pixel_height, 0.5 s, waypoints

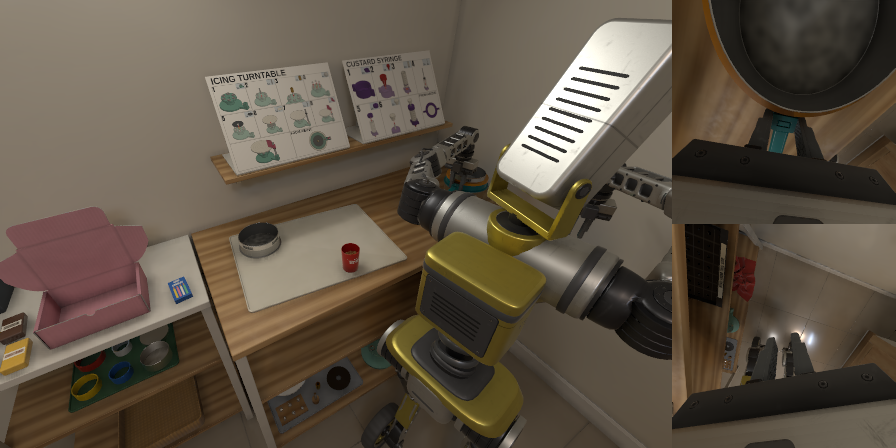R 720 598 765, 0 100 0, 88 0 -48, 20. L 476 627 1124, -1 100 -2, 74 0 -67, 30. Base. Camera 725, -1 58 81, 100 2 0

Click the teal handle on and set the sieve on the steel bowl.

R574232126500500500500 L455186093501500499518 B500500500
